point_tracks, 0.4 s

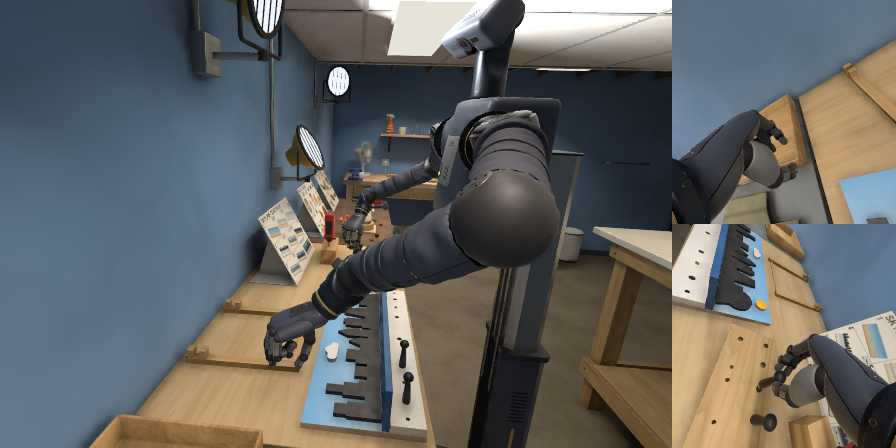R 78 93 1475, -4 96 27, -61 19 -77, 14, tips 15 31 124, 24 60 125, 6 60 125, -10 42 57, -21 41 51. L -95 258 665, -15 95 26, 99 12 12, 19, tips 15 -23 124, 16 -70 125, 6 -43 74, -10 -40 66, -22 -39 60. Base. Camera 614, 4 -96 -27
0: (355.1, 217.5, 1.443)
1: (355.9, 244.3, 1.488)
2: (351.3, 246.2, 1.462)
3: (0.015, 0.031, 0.124)
4: (0.024, 0.060, 0.125)
5: (0.006, 0.060, 0.125)
6: (-0.010, 0.042, 0.057)
7: (-0.021, 0.041, 0.051)
10: (292.0, 302.7, 0.633)
11: (294.9, 360.5, 0.667)
12: (274.1, 359.0, 0.662)
13: (0.015, -0.023, 0.124)
14: (0.016, -0.070, 0.125)
15: (0.006, -0.043, 0.074)
16: (-0.010, -0.040, 0.066)
17: (-0.022, -0.039, 0.060)
base: (0.000, 0.000, 0.000)

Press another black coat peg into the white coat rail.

0: (362.3, 212.5, 1.355)
1: (361.3, 241.8, 1.393)
2: (359.2, 243.0, 1.375)
3: (0.017, 0.047, 0.119)
4: (0.023, 0.052, 0.123)
5: (0.006, 0.054, 0.123)
6: (-0.011, 0.042, 0.056)
7: (-0.021, 0.041, 0.052)
13: (0.015, -0.022, 0.124)
14: (0.015, -0.070, 0.125)
16: (-0.010, -0.040, 0.065)
17: (-0.021, -0.039, 0.060)
